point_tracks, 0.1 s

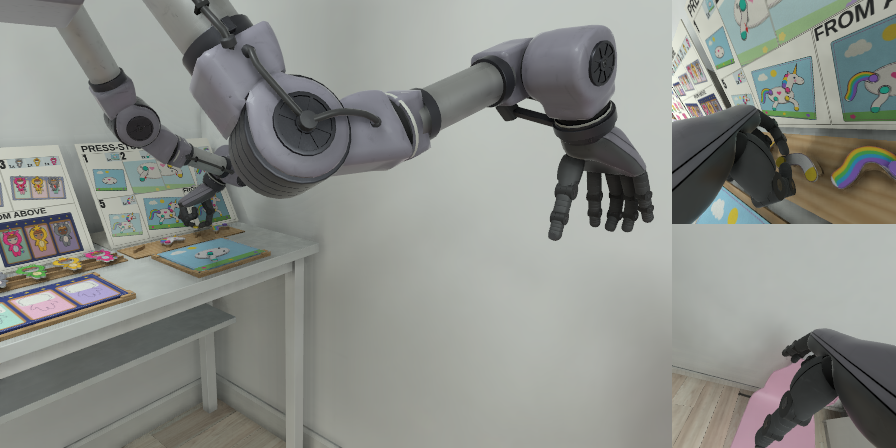R 325 2 609, -2 97 25, 83 -12 54, 96, tips 15 -12 123, 26 105 124, 5 106 125, -16 106 122, -40 102 103. L -400 13 1309, -2 97 25, 100 1 6, 4, tips 15 -31 109, 22 -56 110, 5 -44 63, -12 -42 56, -27 -39 52. Base. Camera 1143, 2 -97 -25
0: (595.1, 132.6, 0.579)
1: (555.1, 230.2, 0.578)
2: (602.5, 219.4, 0.641)
3: (0.015, -0.012, 0.123)
4: (0.026, 0.105, 0.124)
5: (0.005, 0.106, 0.125)
6: (-0.016, 0.106, 0.122)
7: (-0.040, 0.102, 0.103)
10: (192.3, 185.9, 1.278)
11: (199.0, 227.5, 1.309)
12: (190.5, 227.4, 1.308)
13: (0.015, -0.031, 0.109)
14: (0.022, -0.056, 0.110)
15: (0.005, -0.044, 0.063)
16: (-0.012, -0.042, 0.056)
17: (-0.027, -0.039, 0.052)
base: (0.000, 0.000, 0.000)

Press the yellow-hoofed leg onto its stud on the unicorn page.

0: (595.5, 132.6, 0.578)
1: (555.5, 230.4, 0.577)
2: (603.0, 219.6, 0.640)
10: (196.8, 186.2, 1.250)
11: (202.6, 228.9, 1.279)
12: (195.7, 228.5, 1.281)
13: (0.017, -0.040, 0.106)
14: (0.021, -0.048, 0.106)
15: (0.005, -0.045, 0.062)
17: (-0.027, -0.040, 0.051)
